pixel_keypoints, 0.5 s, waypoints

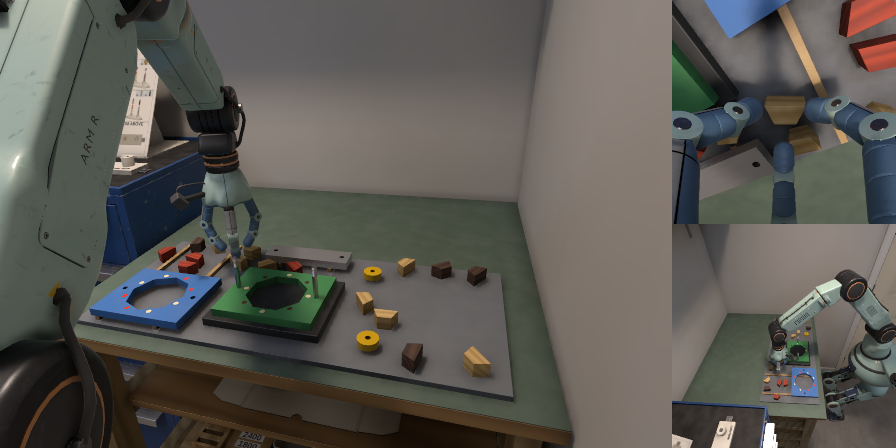R -192 40 810, 5 92 40, -26 -38 89, 38, tips 0 -27 147, 23 13 147, -23 13 147. Base. Camera 417, -4 -91 -41

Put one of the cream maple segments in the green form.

R391452507400551504399529510t500500500i500500500m500500500 B500500500
